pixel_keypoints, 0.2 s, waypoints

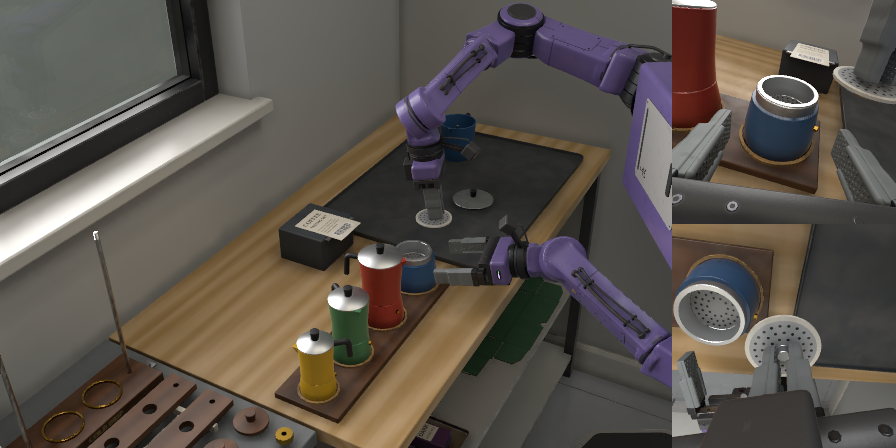R 195 -26 1562, 19 85 49, 24 -53 82, 11. L 214 71 1520, -89 3 45, 38 -50 78, 94. Camera 940, -5 -85 -52

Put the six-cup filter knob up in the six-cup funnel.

R569427469577515473579507468 L673553500619530500603578499
